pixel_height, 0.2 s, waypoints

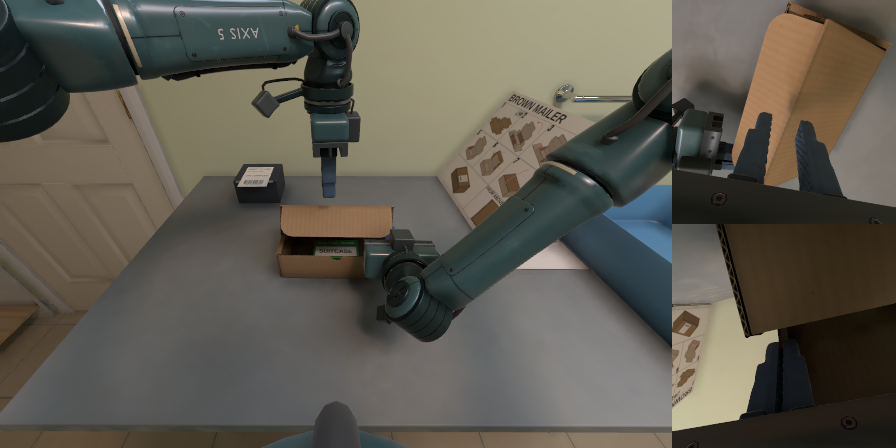R 103 323 389, 2 24 97, -100 0 2, 2. L -13 215 383, -1 100 0, -9 0 100, 22. Base. Head 0 38. Camera 416, 0 61 79, 100 0 0

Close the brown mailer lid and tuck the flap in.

R388232093500500500498 L336185199498511500500
